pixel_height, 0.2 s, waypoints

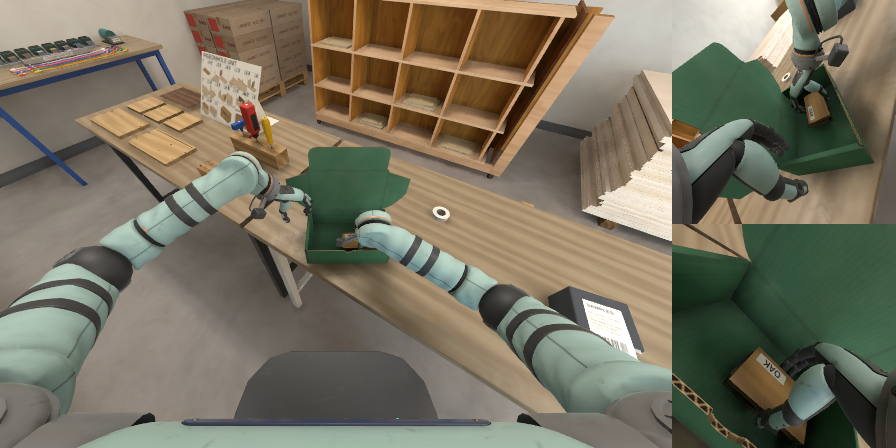R 73 577 399, 0 100 0, 0 0 100, 59, tips 12 3 105, 18 74 105, 3 75 105. L -108 473 406, 0 100 0, -87 0 -50, 44, tips 12 -11 105, 17 -67 105, 4 -68 105. Base. Head 0 49. Camera 609, 0 78 62, 100 0 0

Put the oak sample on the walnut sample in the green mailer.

R358238033500500500518t500491499i500509500m500509500 L296215136500500500499t500500500i500500500m500500500 B500500500
